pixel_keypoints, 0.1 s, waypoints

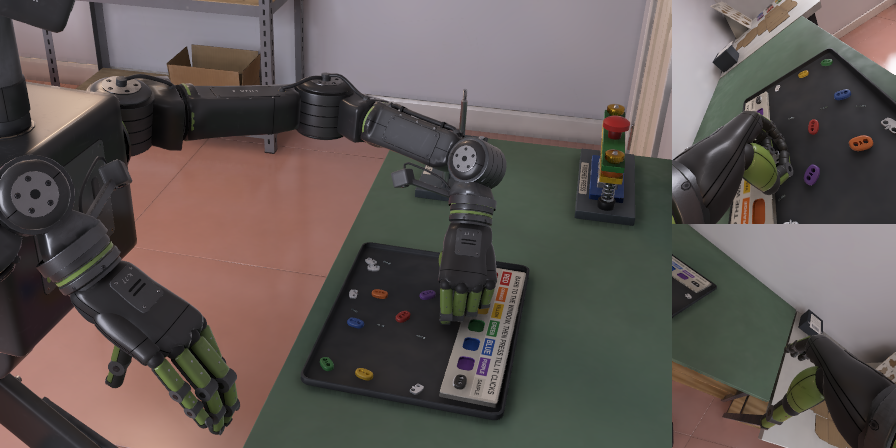R -154 154 861, 0 86 51, 94 17 -28, 96, tips 15 -12 123, 21 106 124, 4 106 125, -13 107 122, -28 104 102. L 155 134 1305, -8 86 51, 11 -50 86, 0, tips 18 -39 107, 19 -53 108, 7 -43 69, -10 -41 61, -21 -40 55. Base. Camera 789, 0 -86 -52

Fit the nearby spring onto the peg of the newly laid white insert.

R322587500281726500391767500 L622532500610633500609646500t501497498i500502499m500500500r500500500l500500500 B500500500
